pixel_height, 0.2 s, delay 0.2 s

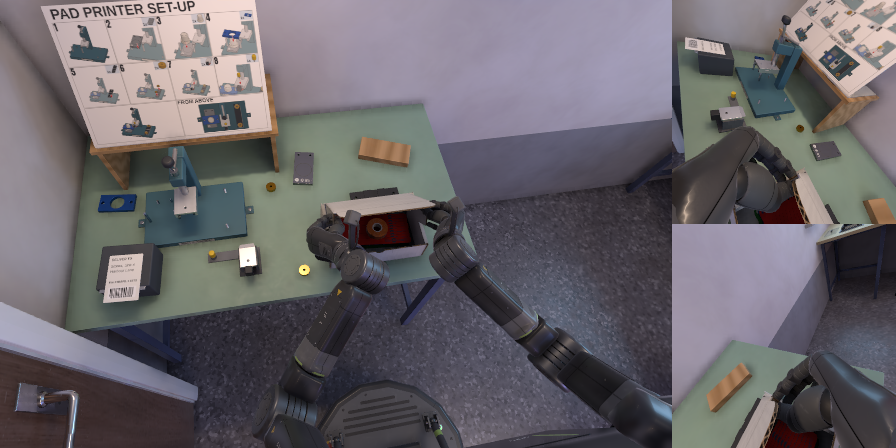R 261 844 487, -48 56 68, 88 25 41, 0, tips 15 39 125, 22 52 125, 4 54 125, -13 53 122, -28 50 109. L 33 847 446, 22 56 80, 96 -26 -9, 0, tips 15 -37 125, 22 -50 125, 5 -52 124, -13 -51 122, -27 -48 109. Base. Camera 1004, 5 89 46, 100 -5 0

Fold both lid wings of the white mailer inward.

R424221123533497504500t503528487i498487494m500496498r501495498l501499501 L332234124533503508500t503473488i498510496m500505498r501505498l500500500 B500500500
